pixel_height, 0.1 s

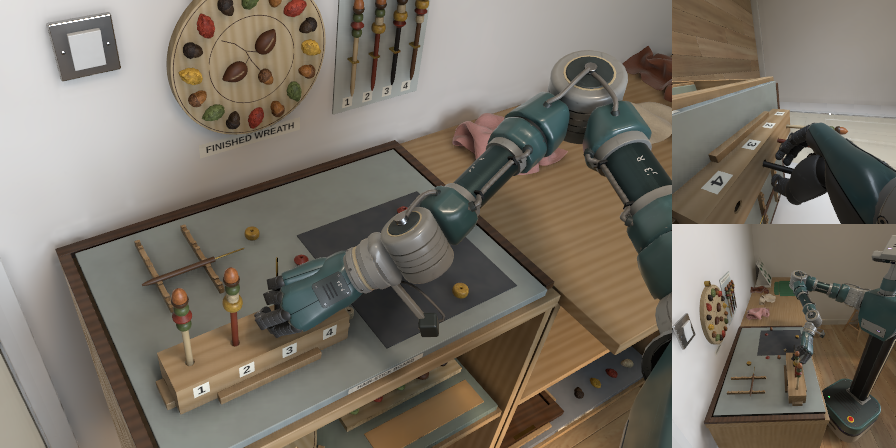R -41 684 579, -53 69 49, -69 -1 -72, 20, tips 15 30 124, 24 65 126, 7 64 125, -10 40 62, -21 39 56. Base. Camera 785, 3 67 74, 100 -5 0

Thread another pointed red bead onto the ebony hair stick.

R293311116499500499501t500500500i500501500m500500501r500499502l500500502 B500500500
